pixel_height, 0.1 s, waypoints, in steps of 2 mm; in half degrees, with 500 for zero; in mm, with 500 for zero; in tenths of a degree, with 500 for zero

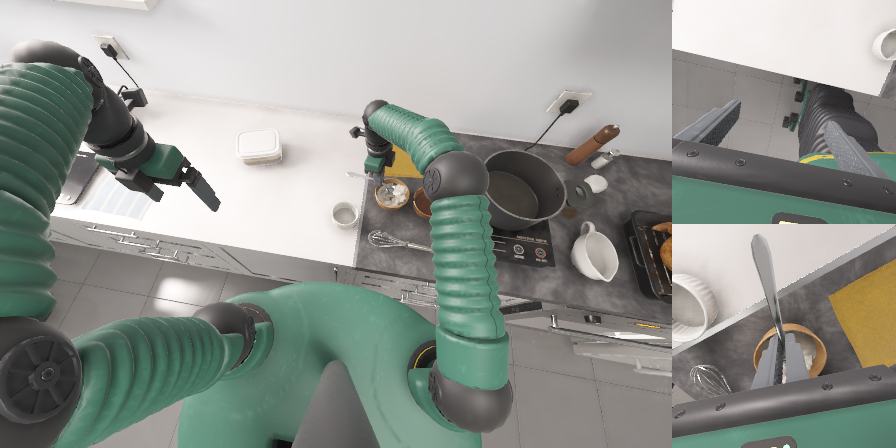R 142 741 478, 15 99 -7, 42 0 91, 7. L -298 460 254, 0 100 0, 98 0 -18, 110. Base. Camera 1740, 0 92 40, 100 0 0

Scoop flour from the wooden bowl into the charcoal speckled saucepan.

R385168532500500500493 L184198640500500500500 B500500500
